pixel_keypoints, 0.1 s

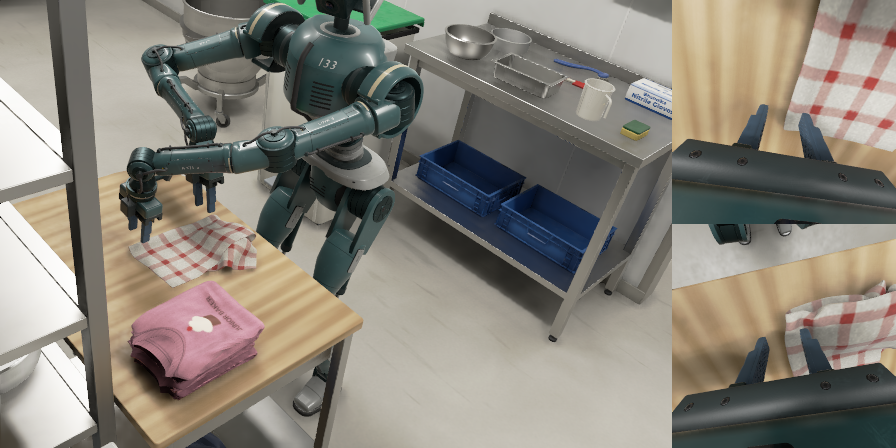R -342 -51 1784, -5 87 48, 72 36 -59, 42. L -479 18 1663, -23 72 65, 69 59 -42, 41. Base. Camera 1892, 14 -80 -58

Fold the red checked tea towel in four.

R368401495362458495377470496 L307449495312517495297494495
